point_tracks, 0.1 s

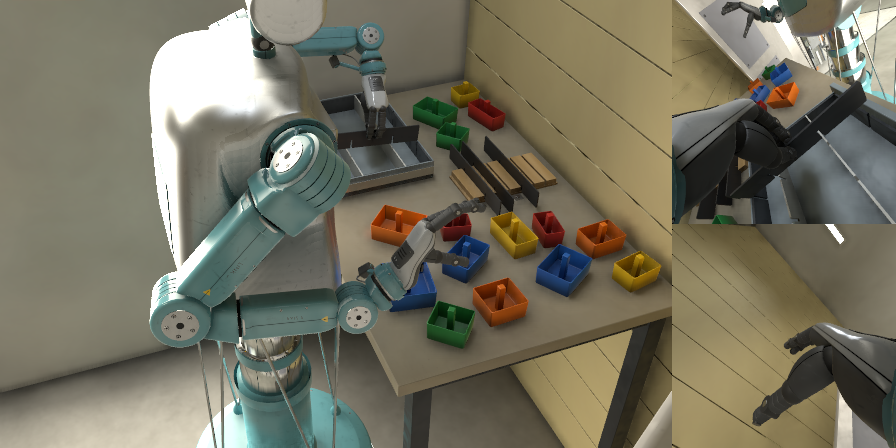R 218 17 1273, 95 -14 29, 7 -80 -60, 96, tips 15 -12 123, 21 106 124, 4 106 125. L 85 -222 1876, -6 83 55, -30 -54 79, 0, tips 15 -39 124, 22 -53 125, 4 -53 125. Base. Camera 1107, -3 -78 -62
0: (400.1, 243.9, 1.238)
1: (461.5, 260.4, 1.307)
2: (473.5, 204.5, 1.238)
3: (0.015, -0.012, 0.123)
4: (0.021, 0.106, 0.124)
5: (0.004, 0.106, 0.125)
10: (374.0, 85.5, 1.810)
11: (368.5, 129.7, 1.884)
12: (371.3, 133.4, 1.868)
13: (0.015, -0.039, 0.124)
14: (0.022, -0.053, 0.125)
15: (0.004, -0.053, 0.125)
base: (0.000, 0.000, 0.000)

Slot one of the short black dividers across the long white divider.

0: (400.4, 244.1, 1.237)
1: (461.8, 260.6, 1.307)
2: (473.8, 204.7, 1.238)
10: (376.4, 83.7, 1.807)
11: (369.1, 128.0, 1.881)
12: (371.8, 131.7, 1.865)
13: (0.015, -0.046, 0.122)
14: (0.021, -0.049, 0.123)
15: (0.004, -0.050, 0.124)
